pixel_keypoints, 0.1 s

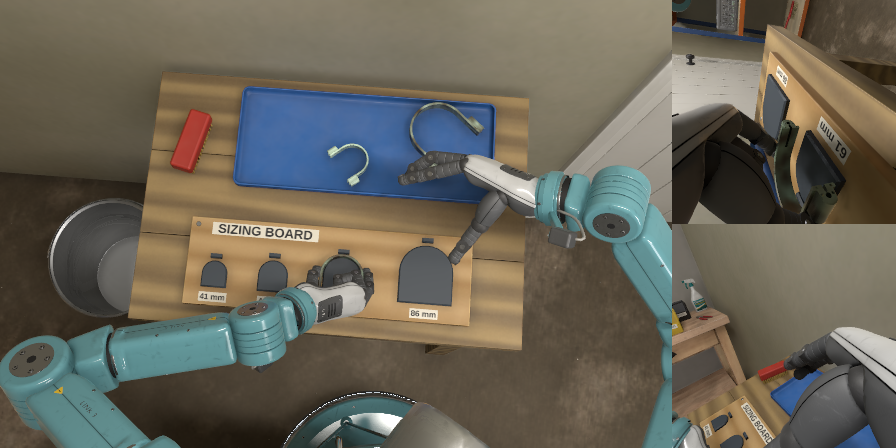R 123 -10 984, -72 51 48, -51 -85 15, 96, tips 15 -12 123, 21 106 124, 4 106 125. L 7 76 1192, 3 -43 90, -100 -4 1, 39, tips 15 -11 124, 15 -86 126, 6 -45 62. Base. Camera 1221, -1 -22 -98

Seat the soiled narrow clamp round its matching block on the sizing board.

Rt500500500i500500500 L502635503490572503518574503t501478497i502522498m500500500 B500500500
